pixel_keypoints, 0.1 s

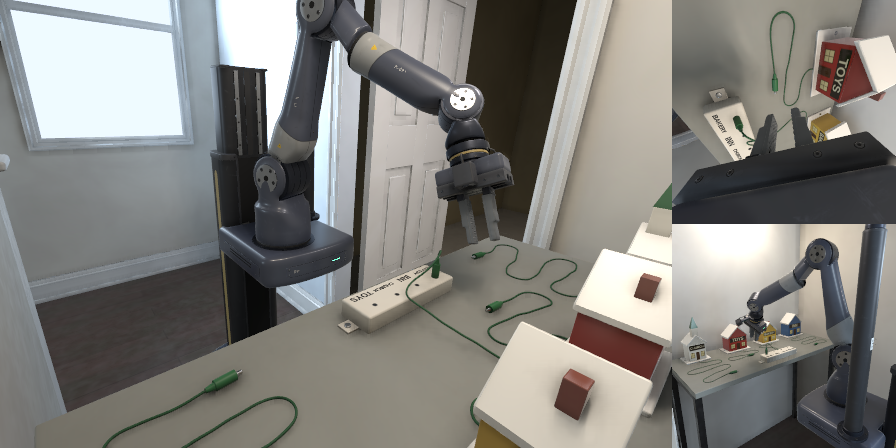R 238 18 555, 9 97 -20, 75 -20 -63, 23. Base. Camera 309, 3 -94 -33

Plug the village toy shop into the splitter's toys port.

R665432511644531500673532501 B500500500
